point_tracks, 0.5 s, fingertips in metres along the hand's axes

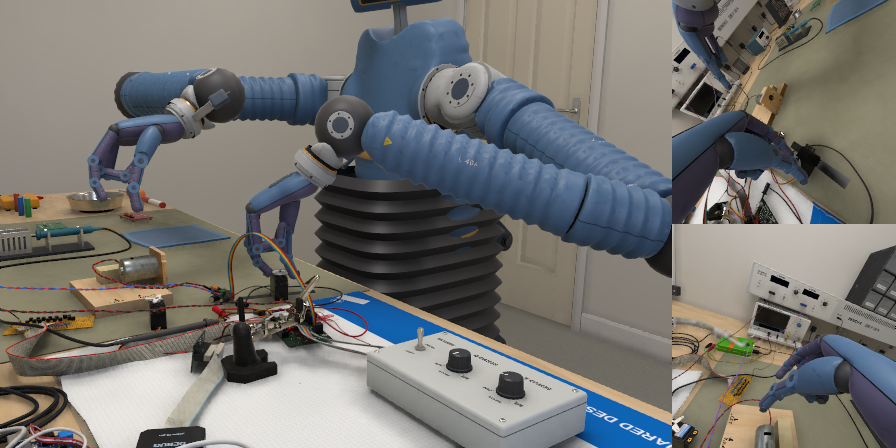R -311 -39 892, -16 93 -32, -93 -25 -27, 19, tips 16 16 144, 15 65 142, 6 35 80, -9 31 71. L -85 67 927, 0 98 20, 100 1 -5, 13, tips 17 -20 145, 16 -58 141, 6 -37 76, -9 -33 66. Camera 292, 1 -98 -19
0: (141.3, 122.7, 0.931)
1: (133.4, 199.7, 0.898)
2: (105.6, 192.5, 0.887)
3 thumb: (0.016, 0.016, 0.144)
4 index: (0.015, 0.065, 0.142)
5 middle: (0.006, 0.035, 0.080)
6 ring: (-0.009, 0.031, 0.071)
10: (276.8, 188.3, 0.904)
11: (288.9, 267.9, 0.927)
12: (267.3, 267.5, 0.928)
13 thumb: (0.017, -0.020, 0.145)
14 index: (0.016, -0.058, 0.141)
15 middle: (0.006, -0.037, 0.076)
16 ring: (-0.009, -0.033, 0.066)

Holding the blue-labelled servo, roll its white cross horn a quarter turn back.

0: (141.4, 122.6, 0.931)
1: (132.7, 199.4, 0.897)
2: (106.3, 192.6, 0.887)
3 thumb: (0.015, 0.018, 0.144)
5 middle: (0.006, 0.034, 0.081)
6 ring: (-0.009, 0.032, 0.070)
10: (276.7, 188.4, 0.903)
11: (289.7, 268.0, 0.926)
12: (266.2, 267.6, 0.928)
13 thumb: (0.015, -0.019, 0.145)
14 index: (0.015, -0.064, 0.143)
15 middle: (0.006, -0.036, 0.078)
16 ring: (-0.009, -0.032, 0.071)
